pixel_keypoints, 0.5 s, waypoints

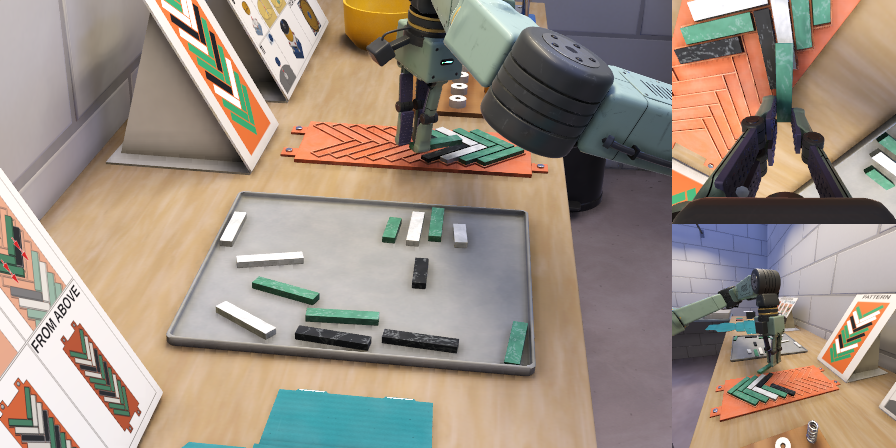R 107 -117 1380, -8 85 52, 45 50 -74, 14. Base. Camera 586, 1 -89 -46

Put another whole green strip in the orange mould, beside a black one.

R588241522569360517579369526
